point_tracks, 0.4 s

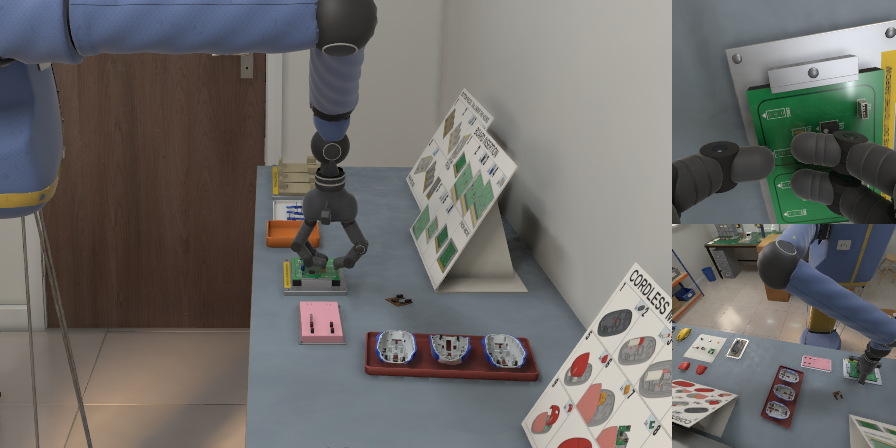R -13 87 2300, -1 91 40, -99 -7 15, 11, tips 0 -18 159, 15 14 155, -15 16 160. Base. Camera 1554, 2 -96 -29
0: (329.0, 211.8, 2.251)
1: (336.0, 266.1, 2.297)
2: (321.3, 264.9, 2.302)
3: (0.000, -0.018, 0.159)
4: (0.015, 0.014, 0.155)
5: (-0.015, 0.016, 0.160)
base: (0.000, 0.000, 0.000)

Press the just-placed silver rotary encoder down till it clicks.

0: (330.2, 213.1, 2.250)
1: (338.4, 267.2, 2.296)
2: (322.4, 266.0, 2.301)
4: (0.015, 0.020, 0.166)
base: (0.000, 0.000, -0.001)
